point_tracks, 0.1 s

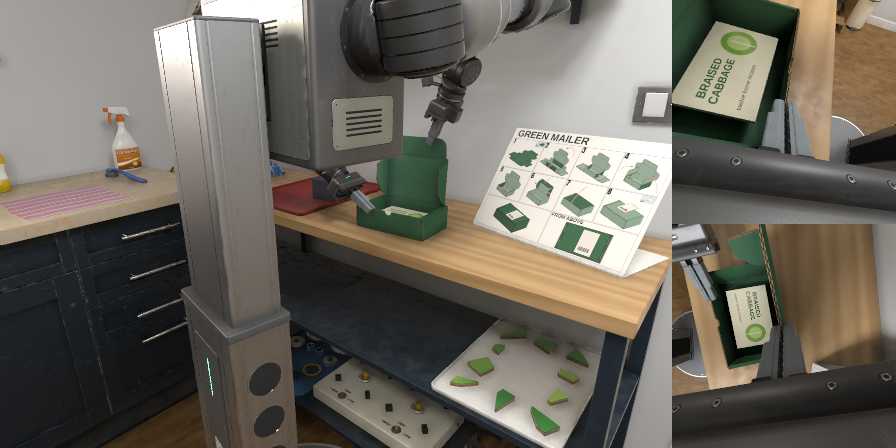R 264 -232 1210, -22 74 63, 64 -38 67, 2. L 93 -44 1238, 64 70 -31, -64 28 -71, 3. Base. Camera 429, -3 -94 -33
0: (446.8, 99.4, 1.134)
1: (428.3, 140.3, 1.203)
2: (432.2, 138.3, 1.218)
10: (340.5, 179.1, 1.276)
11: (365.6, 208.3, 1.230)
12: (370.3, 206.3, 1.246)
base: (0.000, 0.000, 0.000)

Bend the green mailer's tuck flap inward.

0: (437.7, 109.0, 1.106)
1: (426.6, 145.0, 1.201)
2: (429.9, 140.7, 1.210)
10: (340.4, 179.4, 1.276)
11: (365.6, 208.7, 1.231)
12: (369.8, 207.0, 1.246)
